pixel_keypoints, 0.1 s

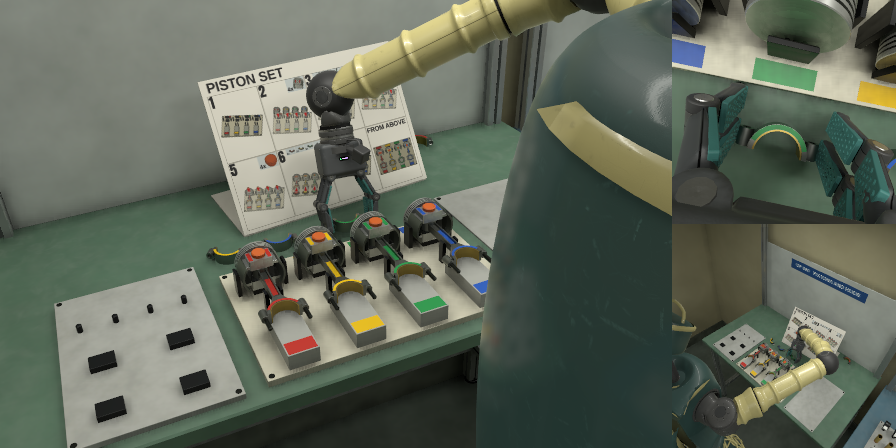R 25 -9 1254, 15 96 22, -95 20 -24, 75. Base. Camera 675, -5 -85 -52

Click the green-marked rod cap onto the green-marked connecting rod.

R502367483533458482489471484 B500500500
